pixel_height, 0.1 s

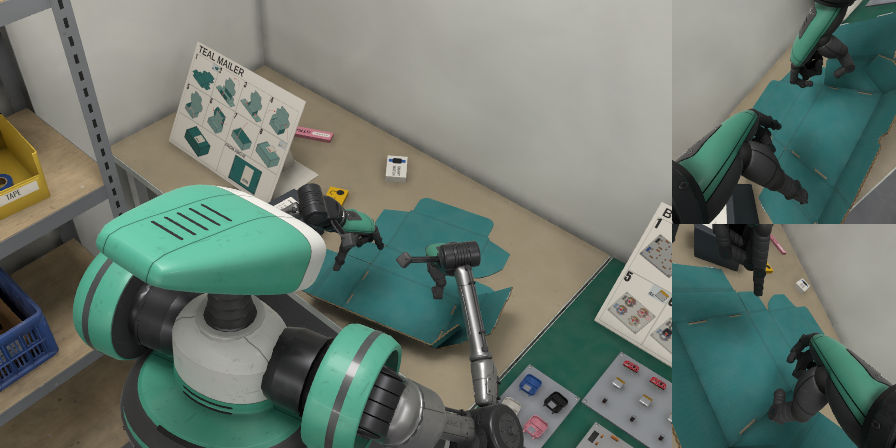R 216 1170 1018, 0 100 -1, -6 1 100, 27, tips 16 18 106, 16 76 108, 6 43 74, -10 40 66, -21 39 60. L 56 1131 1064, 1 100 1, -84 1 -53, 70, tips 15 11 123, 15 -104 124, 6 -43 75, -10 -40 67, -22 -39 59. Base. Camera 1269, 0 70 72, 100 0 0

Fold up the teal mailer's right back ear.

R434281102501500500501t500500500i500500499m500500500r500501500l501500500 L361256133500503500499t500500500i500500500m500500499r500500499l500500501 B500500500
